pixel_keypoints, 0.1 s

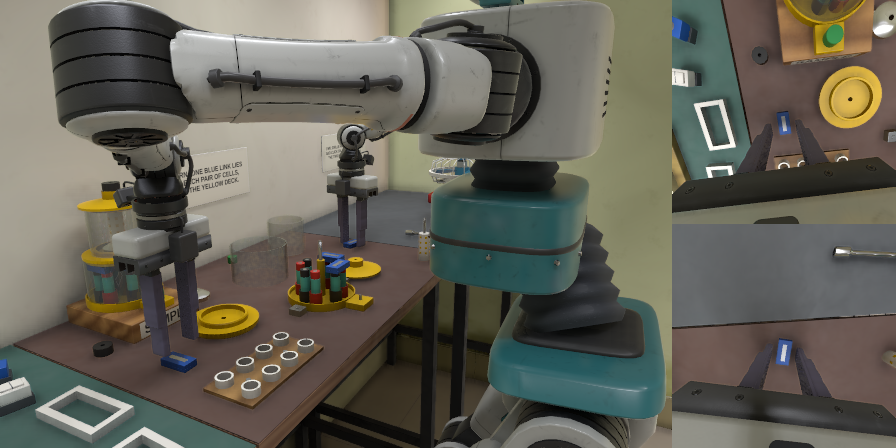R 43 41 1252, 2 97 25, 75 15 -65, 43. L -226 161 696, 2 97 25, 47 -23 85, 43. Base. Camera 367, -2 -97 -25

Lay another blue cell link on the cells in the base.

R515454500509521494522525506 B500500500
